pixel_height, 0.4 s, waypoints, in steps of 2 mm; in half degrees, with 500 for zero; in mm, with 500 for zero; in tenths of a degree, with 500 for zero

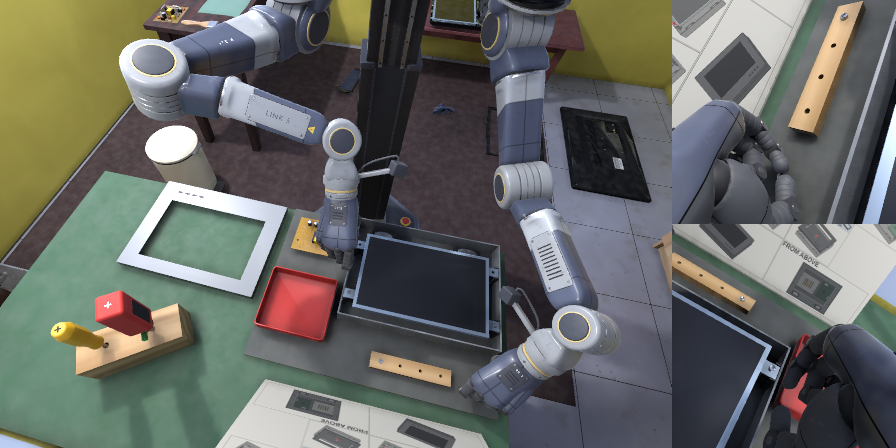R 38 621 304, 17 98 -4, -22 0 -98, 7, tips 17 31 106, 18 63 108, 7 43 74, -10 40 66, -21 39 59. L 275 718 73, -1 100 1, 82 0 57, 0, tips 18 -36 106, 19 -55 108, 6 -44 67, -10 -41 60, -21 -40 54. Base. Camera 1576, 1 86 52, 100 -1 0

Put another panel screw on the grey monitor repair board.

R351252477500500500499t500500500i500499500m500500499r500500500l500500500 L467380433514485515500t500498499i500503499m500500501r500501501l500500501 B500500500
